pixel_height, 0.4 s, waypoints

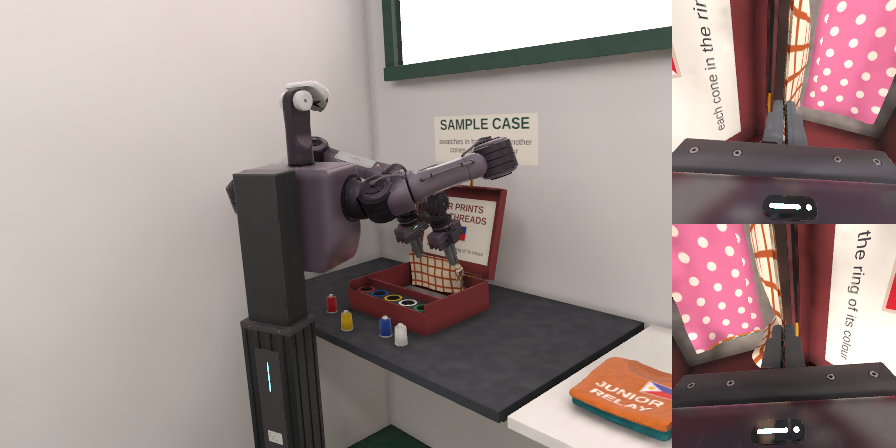R 328 506 1684, 27 94 20, 74 -34 57, 2. L 240 506 1796, 27 94 20, -75 34 -57, 2. Base. Camera 653, -2 21 98, 100 8 0

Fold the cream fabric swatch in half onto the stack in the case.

R451261144501500500498 L418253144501500499503 B500500500
